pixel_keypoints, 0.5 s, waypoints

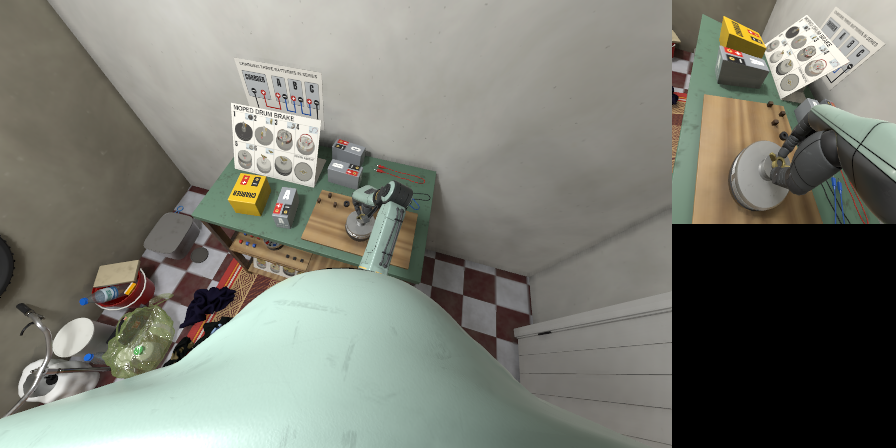R 100 -37 949, 3 53 85, -53 -71 47, 9, tips 20 35 149, 21 72 150, 8 54 76, -14 52 67. Camera 928, 0 -51 -86

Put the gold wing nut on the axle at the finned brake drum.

R527455502528490499522479505t499490500i498511500m500500502r500498505
